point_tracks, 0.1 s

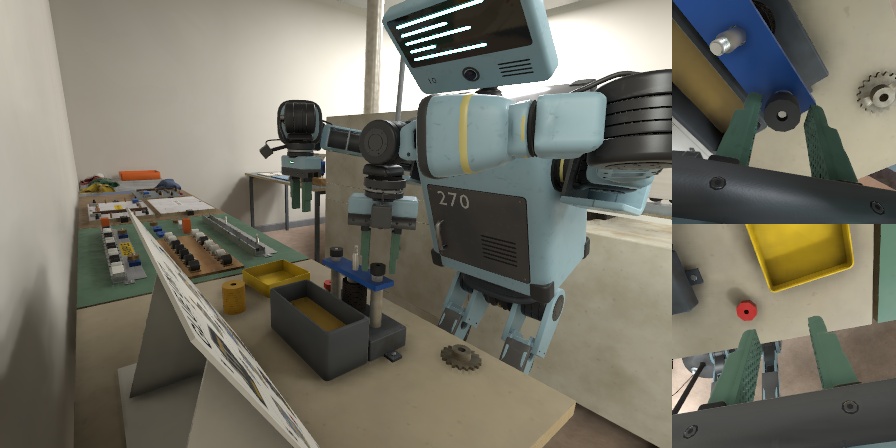R -87 -46 859, -1 97 24, -60 -20 77, 39. L 75 71 603, -4 97 25, 98 8 -17, 36. Base. Camera 369, 2 -97 -24
0: (299.5, 155.4, 0.831)
1: (306.4, 206.3, 0.836)
2: (294.0, 202.6, 0.882)
10: (382.7, 196.0, 0.573)
11: (394.0, 265.2, 0.599)
12: (362.0, 262.0, 0.608)
base: (0.000, 0.000, 0.000)

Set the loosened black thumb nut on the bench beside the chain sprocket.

0: (299.5, 155.4, 0.831)
1: (306.5, 206.2, 0.836)
2: (294.0, 202.6, 0.882)
10: (382.3, 195.9, 0.574)
11: (391.6, 267.7, 0.586)
12: (364.8, 259.6, 0.621)
